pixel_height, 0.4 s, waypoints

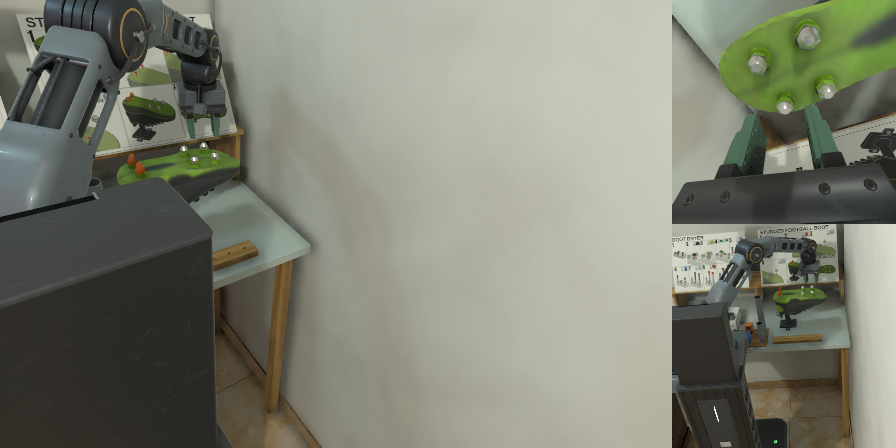R -245 443 958, 2 100 5, -92 4 -39, 41. Base. Camera 689, 8 57 82, 99 -14 0

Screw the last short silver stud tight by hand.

R198117287535500495521 B500500500
